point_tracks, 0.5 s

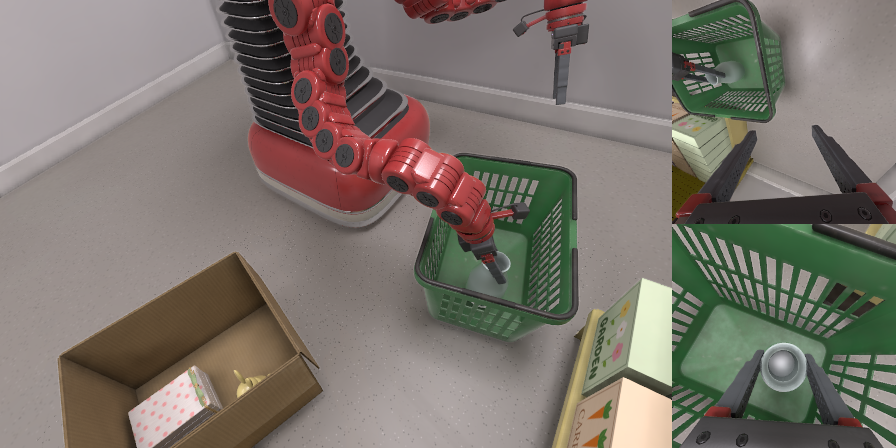R 356 92 729, 57 57 59, -11 77 -63, 57. L 504 -290 747, 19 90 40, 44 -44 78, 80. Camera 795, -14 -64 -75
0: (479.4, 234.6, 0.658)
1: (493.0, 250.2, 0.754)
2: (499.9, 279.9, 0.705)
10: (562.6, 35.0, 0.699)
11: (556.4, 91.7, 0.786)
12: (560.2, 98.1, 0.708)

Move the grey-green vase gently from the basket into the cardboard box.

0: (483.4, 223.5, 0.632)
1: (497.3, 242.9, 0.725)
2: (503.7, 269.2, 0.682)
10: (562.6, 35.1, 0.699)
11: (556.4, 91.8, 0.786)
12: (560.2, 98.1, 0.708)
